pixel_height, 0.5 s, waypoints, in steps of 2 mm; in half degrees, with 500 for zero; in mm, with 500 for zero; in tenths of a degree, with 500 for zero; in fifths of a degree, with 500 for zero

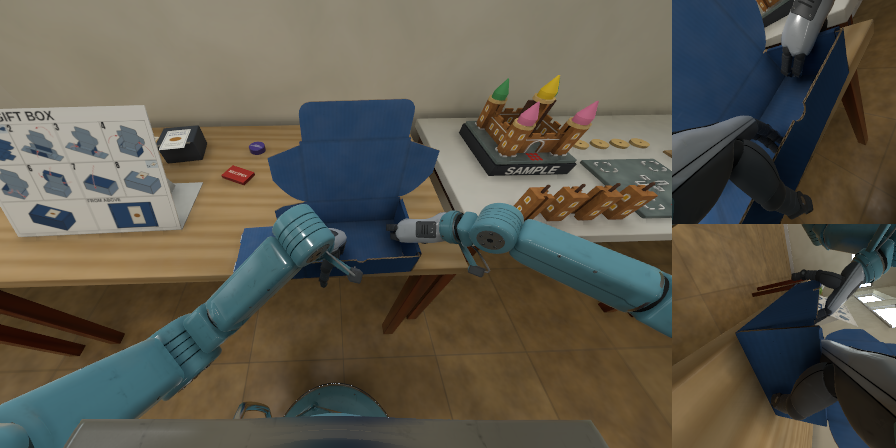R 170 476 351, -2 79 61, -100 -4 2, 5, tips 13 37 123, 21 57 124, 4 58 126. L -11 476 253, -8 99 -15, -33 -17 -93, 81, tips 16 -3 124, 20 -103 124, 4 -95 124. Base. Head 0 52. Camera 1301, 0 78 62, 100 0 0

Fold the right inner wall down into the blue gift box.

R400230414501500500495t503512496i499494498m500492497 L318275422501498503514t500512500i501499500m500491501 B500500500
